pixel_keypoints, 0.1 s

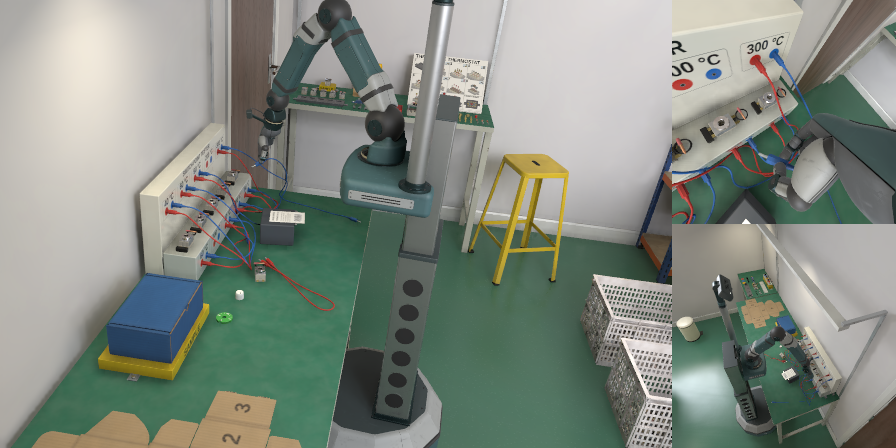R -254 -201 2100, -13 99 -4, -22 1 98, 1, tips 18 34 108, 18 54 110, 6 45 62. Base. Camera 1824, 8 -88 -47

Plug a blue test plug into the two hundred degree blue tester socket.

R426358497412406500413406496t503525480i508471473m500500500 B500500500
